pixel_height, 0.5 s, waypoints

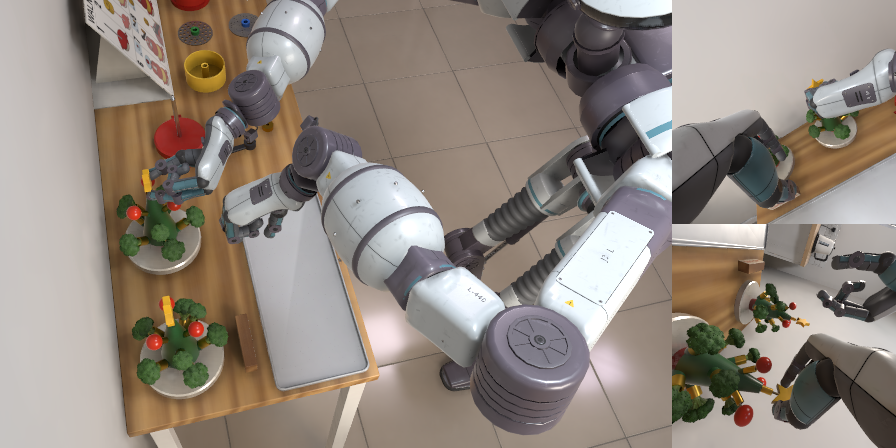R -259 1062 737, -94 26 -22, 22 -4 -98, 13, tips 21 34 153, 23 80 155, 9 54 82. L -67 1044 627, 0 100 0, 96 0 27, 21, tips 21 -29 153, 23 -87 154, 9 -54 93. Base. Camera 1279, 7 85 53, 100 -8 0

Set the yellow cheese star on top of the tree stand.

R165180219505505478513t500491500i499510500m499500509 L252232235500499499501t500500500i500500500m500500500 B500500500
